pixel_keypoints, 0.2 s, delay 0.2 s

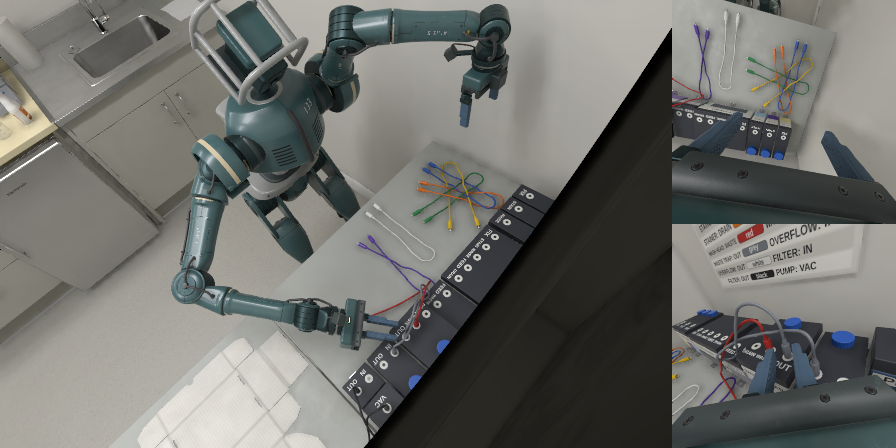R 136 258 889, 99 16 -4, -16 84 -52, 23. L 357 -289 916, 19 53 82, 70 -66 27, 110. Base. Camera 1039, -19 -53 -82

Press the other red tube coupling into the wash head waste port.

R500640493549639503547670498 L648262500 B500500500
